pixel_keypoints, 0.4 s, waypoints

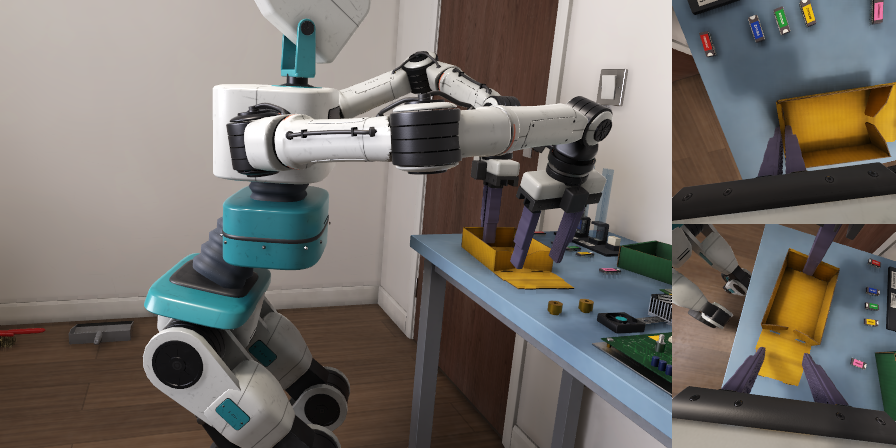R 353 57 1021, -8 82 57, 95 -11 29, 69. L 319 26 1229, -4 97 24, 14 24 -96, 5. Base. Camera 328, 5 -97 -24

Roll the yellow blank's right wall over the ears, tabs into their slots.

R745478414717574427722552432 L656434500651519503647515498 B500500500
